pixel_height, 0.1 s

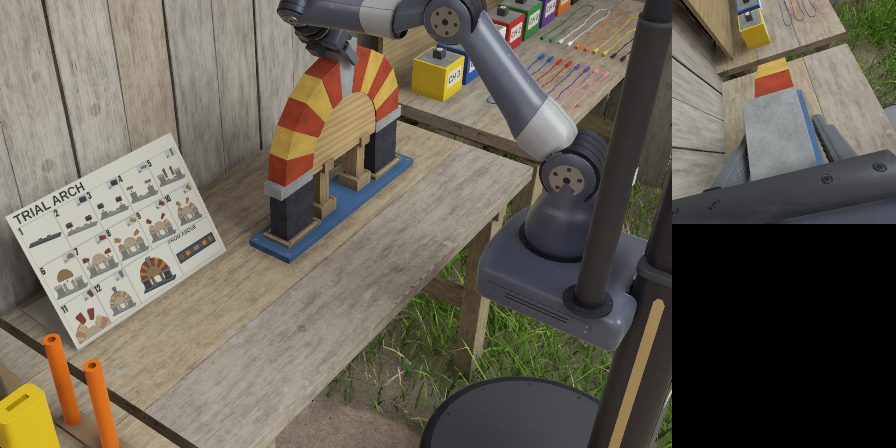R 15 797 1735, 39 74 54, 81 0 -59, 66. Base. Camera 1197, 0 59 81, 100 -1 0

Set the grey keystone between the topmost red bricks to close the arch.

R335045429 B500500500
